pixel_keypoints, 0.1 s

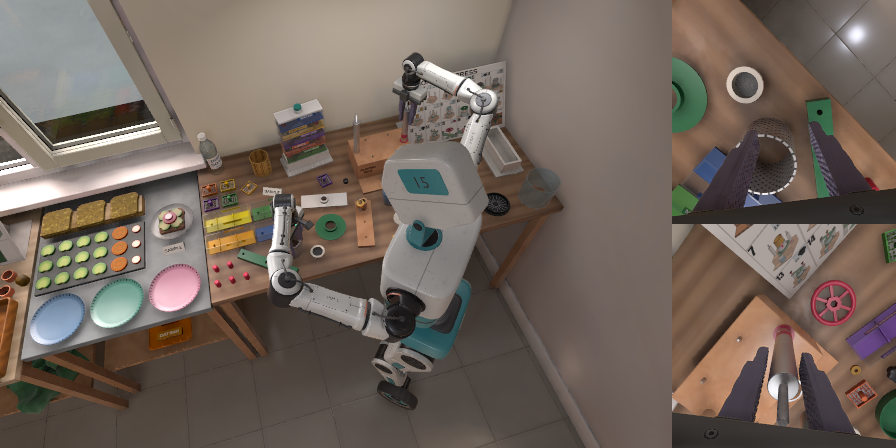R 290 -433 1643, 5 54 84, 75 53 -39, 36. L -148 77 1465, 6 55 84, -37 79 -49, 57. Base. Camera 1391, -5 -54 -84

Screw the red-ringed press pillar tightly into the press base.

R572307500562341497575344503 L454504500 B500500500
